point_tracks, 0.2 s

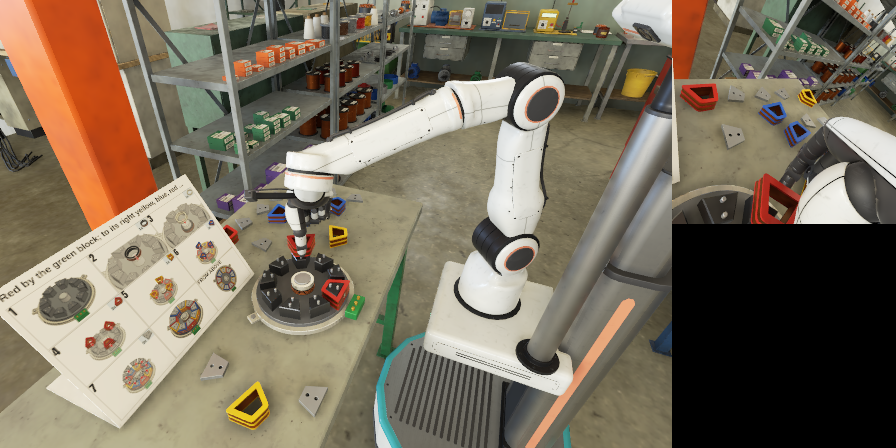R -87 40 907, -2 82 57, -11 -57 81, 28, tips 21 32 176, 21 98 178, 9 64 89, -14 60 79, -31 60 72. Base. Camera 660, 0 -81 -58
0: (298.0, 197.8, 0.838)
1: (300.4, 245.0, 0.888)
2: (299.8, 233.3, 0.927)
3: (0.021, 0.032, 0.176)
4: (0.021, 0.098, 0.178)
5: (0.009, 0.064, 0.089)
6: (-0.014, 0.060, 0.079)
7: (-0.031, 0.060, 0.072)
base: (0.000, 0.000, 0.000)

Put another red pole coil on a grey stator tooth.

0: (297.4, 198.4, 0.839)
1: (299.7, 243.6, 0.894)
2: (299.3, 235.6, 0.921)
3: (0.023, 0.056, 0.171)
4: (0.025, 0.074, 0.171)
6: (-0.015, 0.060, 0.079)
